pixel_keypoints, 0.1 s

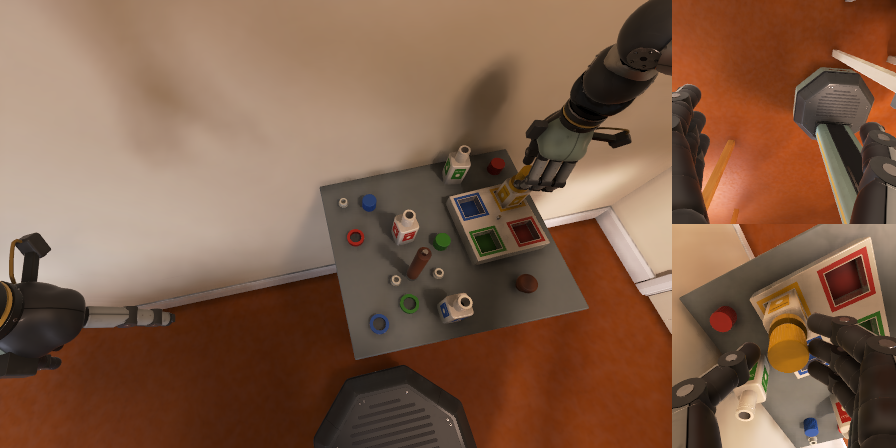R 392 -107 643, 5 41 91, -15 91 -40, 40, tips 0 -29 145, 23 28 147, 0 28 147, -23 28 146. L -307 144 427, 6 41 91, 97 -22 4, 126, tips 0 76 145, 23 -74 147, 0 -74 147, -23 -74 147. Base. Camera 707, -6 -41 -91

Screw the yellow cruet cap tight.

R728359501686403499698436502t500503500i500497500m500496500r500497500 L186640500 B500500500
